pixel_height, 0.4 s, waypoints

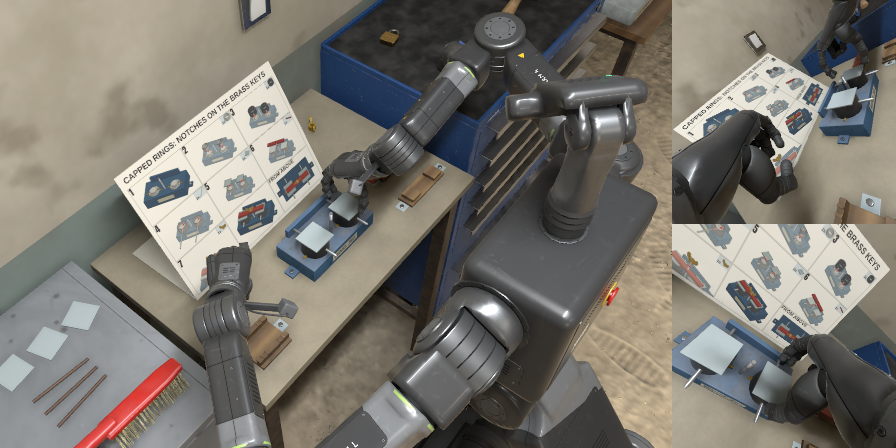R 25 1057 902, 1 100 -1, -78 1 63, 64, tips 15 7 125, 24 86 126, 6 87 126, -10 40 66, -22 39 59. L -165 1036 696, -2 91 41, 5 41 -91, 9, tips 17 -30 106, 18 -64 108, 6 -44 74, -10 -40 66, -21 -39 59. Base. Camera 1157, 0 78 62, 100 0 0

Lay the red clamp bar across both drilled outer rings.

R345188129501500501500t500500500i500500500m500500500r500500500l500500500 L244275120500500500499t500500500i500500500m500500500r500500500l500501501 B500500500
